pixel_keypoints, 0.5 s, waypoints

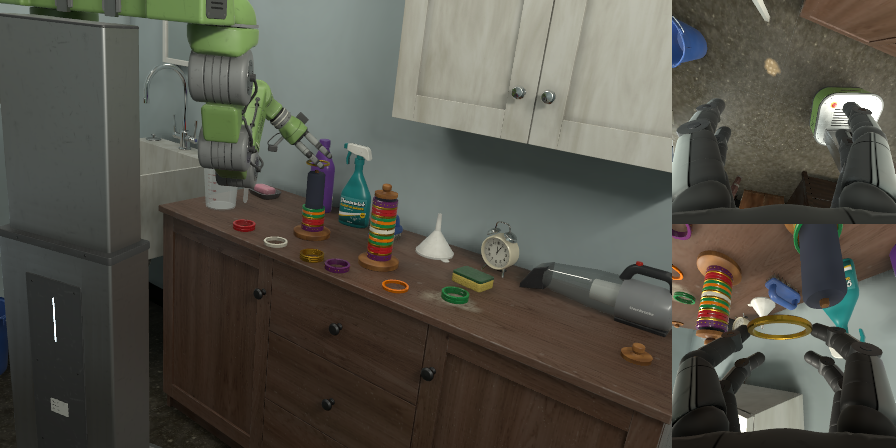R -43 -196 1813, 69 62 38, -23 -32 92, 65, tips 18 -44 147, 18 37 146, -18 33 147, -18 -32 146. L -776 -60 1844, -9 95 31, 92 20 -34, 126, tips 18 74 147, 18 -74 147, -18 -74 147, -18 74 147. Base. Camera 646, 9 -95 -31

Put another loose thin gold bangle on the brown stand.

R455362531486406537480398528t500502500i500495500m500500500r500500500 L238410500 B500500500
